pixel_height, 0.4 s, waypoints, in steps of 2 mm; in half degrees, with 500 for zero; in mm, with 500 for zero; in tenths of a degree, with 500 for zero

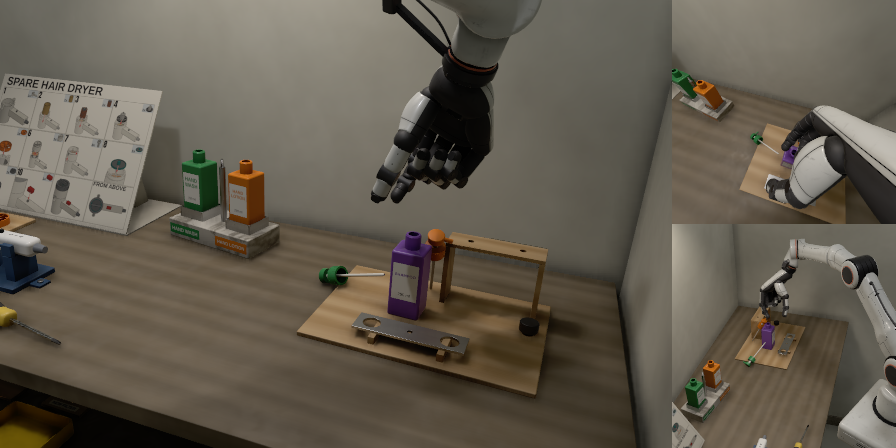R 89 266 796, -48 87 -9, 41 31 86, 37, tips 22 26 177, 22 107 178, 9 62 106, -14 57 94, -31 55 85. Base. Camera 1306, 1 37 93, 100 -4 0

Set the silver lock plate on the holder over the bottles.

R429249488529494482501t500500500i500500500m500500500r500500500l501499500
